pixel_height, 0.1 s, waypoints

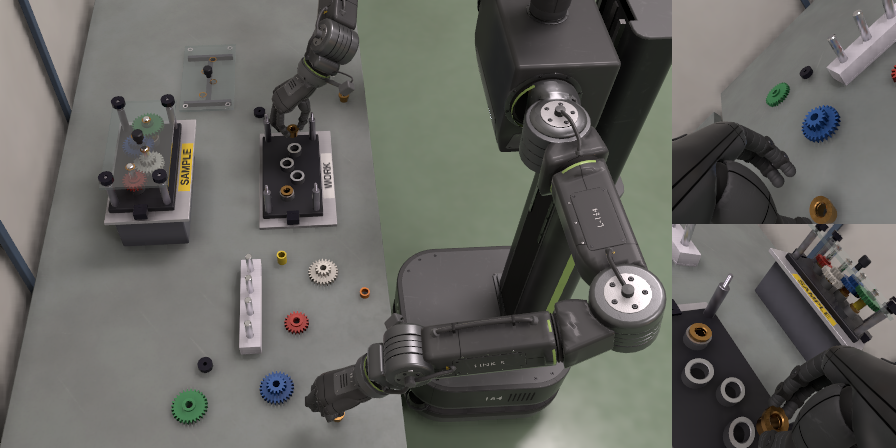R -84 1084 1049, 0 100 0, -93 1 -38, 17, tips 13 24 105, 20 53 106, 6 53 105, -9 36 47, -18 35 43. L 4 1106 479, 0 100 1, 100 0 6, 34, tips 12 -16 105, 20 -63 106, 5 -63 106, -9 -34 55, -18 -33 50. Base. Camera 1173, 0 80 60, 100 0 0

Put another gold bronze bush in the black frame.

R292135070499498500486t502514496i499491497m500495498r500500500l500500500 L336401067500502500499t500500500i500500500m500500500r500500500l500500500 B500500500
